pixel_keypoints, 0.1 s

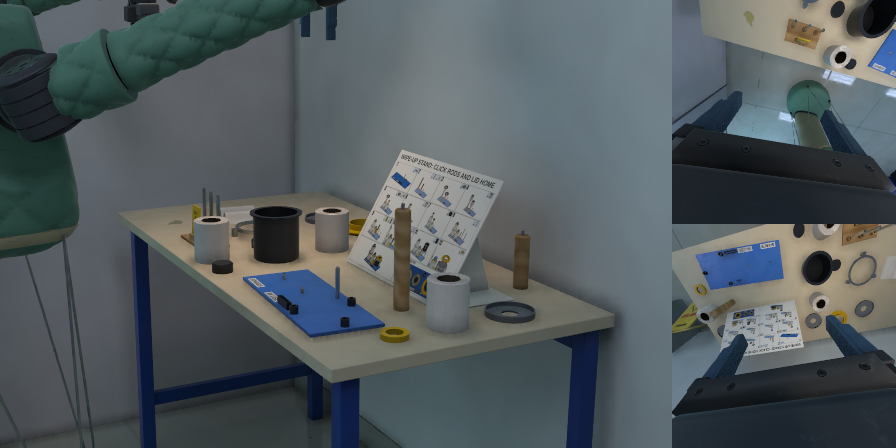R -40 -422 2293, 0 97 24, -48 -21 85, 110. L -472 -423 2561, 0 97 24, 48 22 -85, 110. Base. Camera 697, 0 -97 -24

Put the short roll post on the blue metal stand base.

R480138502494217501467212501 L308171501318247501301242501 B509445538
